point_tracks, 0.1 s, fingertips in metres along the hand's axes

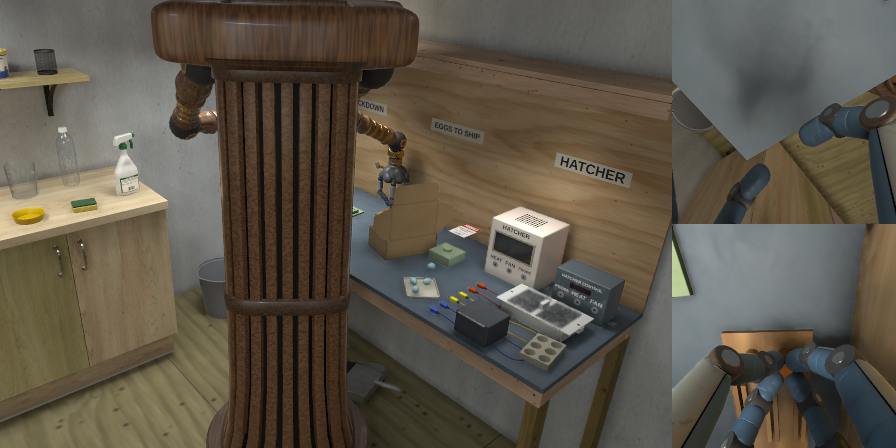R 247 -93 2540, -3 91 42, 99 8 -9, 10, tips 0 -14 178, 16 0 178, 0 16 178, -14 0 178. L -283 -217 2458, -3 91 42, 78 28 -56, 46, tips 0 32 163, 144 0 159, 0 -33 163, -146 0 157. Base. Camera 1858, 3 -91 -42
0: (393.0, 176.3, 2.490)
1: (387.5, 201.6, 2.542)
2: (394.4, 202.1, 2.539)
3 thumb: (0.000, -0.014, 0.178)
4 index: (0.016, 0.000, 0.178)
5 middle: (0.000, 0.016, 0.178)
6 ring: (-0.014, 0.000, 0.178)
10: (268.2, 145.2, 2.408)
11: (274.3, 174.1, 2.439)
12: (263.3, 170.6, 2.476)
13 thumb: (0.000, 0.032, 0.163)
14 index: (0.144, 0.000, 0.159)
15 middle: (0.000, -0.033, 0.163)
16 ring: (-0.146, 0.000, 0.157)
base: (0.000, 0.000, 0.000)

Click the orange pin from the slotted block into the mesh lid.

0: (393.1, 174.8, 2.488)
1: (388.8, 200.2, 2.539)
2: (393.3, 200.6, 2.537)
3 thumb: (0.000, 0.000, 0.170)
4 index: (-0.005, 0.000, 0.165)
5 middle: (0.000, -0.005, 0.165)
6 ring: (0.007, 0.000, 0.165)
10: (268.1, 145.2, 2.408)
11: (274.3, 174.1, 2.439)
12: (263.3, 170.6, 2.476)
13 thumb: (0.000, 0.033, 0.163)
14 index: (0.147, 0.000, 0.156)
16 ring: (-0.146, 0.000, 0.158)
